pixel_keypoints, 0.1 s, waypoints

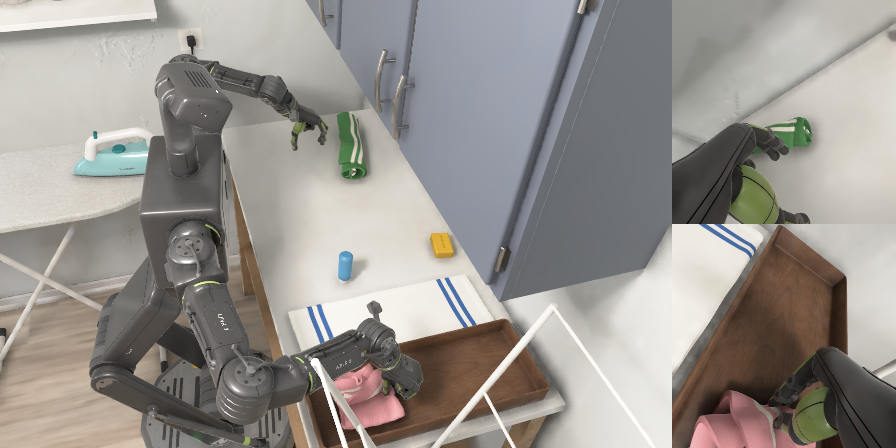R 129 370 1351, -25 72 65, 97 13 22, 1, tips 7 32 125, 23 45 124, 7 51 127, -10 43 56, -22 42 51. L -83 -243 1802, -4 73 68, -89 29 -36, 71, tips 15 -4 124, 23 -89 126, 7 -90 125, -10 -40 66, -21 -39 59. Base. Camera 1228, 4 -73 -68

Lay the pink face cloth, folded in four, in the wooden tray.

R573697500552742501558743499t513543480i495486492m497478486r500500500l501500501 L472327500457385499486373501t500501499i500500500r500499500l500500500 B500500500
